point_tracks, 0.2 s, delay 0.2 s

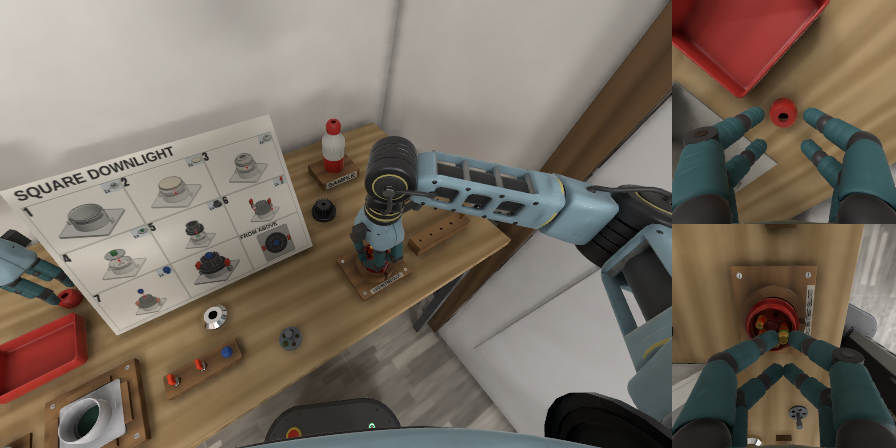R 73 62 547, 0 61 79, 52 68 -52, 7, tips 19 -12 132, 19 11 132, -19 6 131, -19 -8 130. L -549 121 533, 0 61 80, -97 -19 14, 35, tips 18 26 131, 19 -26 131, -19 -26 131, -19 26 131. Base. Head -6 53. Camera 1323, 0 -60 -80
0: (380.5, 216.3, 0.451)
1: (368.4, 249.6, 0.554)
2: (376.5, 259.8, 0.540)
3: (0.019, -0.012, 0.132)
4: (0.019, 0.011, 0.132)
5: (-0.019, 0.006, 0.131)
6: (-0.019, -0.008, 0.130)
10: (-15.0, 254.1, 0.437)
11: (35.7, 283.5, 0.537)
12: (59.7, 289.8, 0.529)
13: (0.018, 0.026, 0.131)
14: (0.019, -0.026, 0.131)
15: (-0.019, -0.026, 0.131)
16: (-0.019, 0.026, 0.131)
base: (0.000, 0.000, 0.000)
head: (-0.100, 0.919)

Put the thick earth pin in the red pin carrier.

0: (394.9, 203.1, 0.447)
1: (378.4, 237.1, 0.552)
2: (390.5, 251.5, 0.532)
3: (0.019, -0.017, 0.131)
4: (0.019, 0.018, 0.131)
5: (-0.019, 0.016, 0.131)
6: (-0.019, -0.015, 0.130)
10: (-14.8, 254.0, 0.437)
11: (35.8, 283.4, 0.537)
12: (59.7, 289.7, 0.529)
14: (0.019, -0.025, 0.131)
